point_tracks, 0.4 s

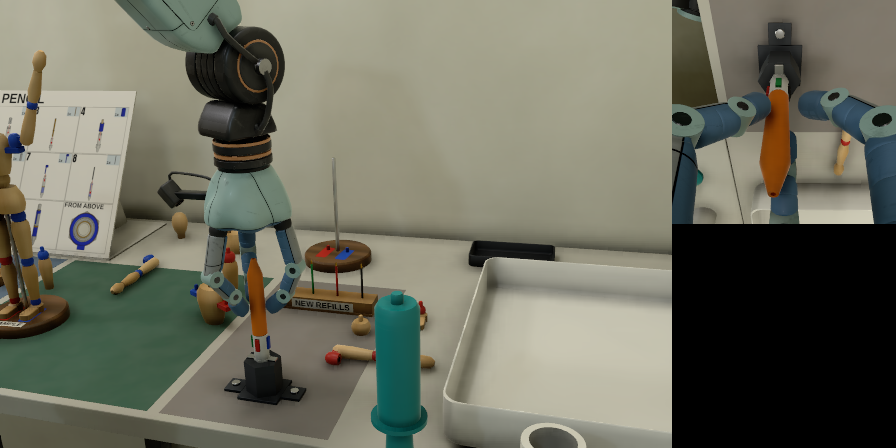R -88 81 772, 4 94 33, 74 -25 63, 23, tips 0 -19 146, 17 10 147, -17 10 147. Base. Camera 1202, -4 -94 -33
0: (245.3, 191.8, 0.733)
1: (238.5, 303.4, 0.759)
2: (270.0, 291.0, 0.786)
3: (0.000, -0.019, 0.146)
4: (0.017, 0.010, 0.147)
5: (-0.017, 0.010, 0.147)
base: (0.000, 0.000, 0.000)

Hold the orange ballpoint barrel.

0: (245.8, 192.3, 0.733)
1: (236.1, 296.4, 0.777)
2: (273.8, 298.4, 0.768)
3: (0.000, -0.020, 0.147)
base: (0.000, 0.000, 0.001)
